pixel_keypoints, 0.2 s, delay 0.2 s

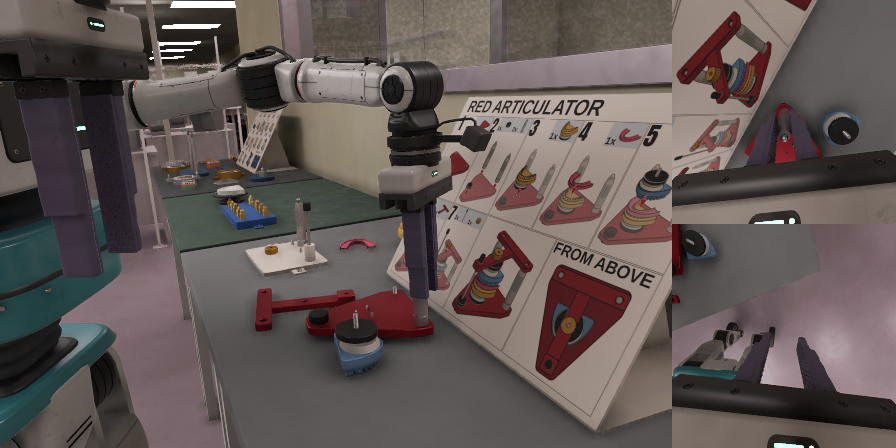R -171 17 371, 6 97 25, -13 26 -96, 43. L 119 82 682, 10 97 23, -54 25 -81, 20. Base. Camera 1238, -7 -97 -25

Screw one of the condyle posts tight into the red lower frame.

R238281502292515501243554502 L582462507574593531599587487 B500500500
